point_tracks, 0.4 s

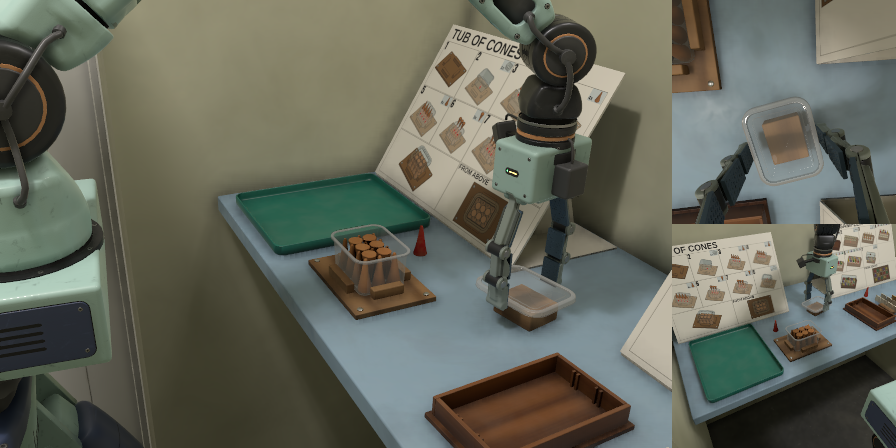R 232 70 868, 0 91 42, 82 -24 52, 84. Camera 476, 0 -91 -42
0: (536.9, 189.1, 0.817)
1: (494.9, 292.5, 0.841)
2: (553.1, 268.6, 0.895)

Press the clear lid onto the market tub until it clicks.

0: (476.1, 148.6, 0.829)
1: (437.6, 249.8, 0.858)
2: (496.9, 232.6, 0.901)
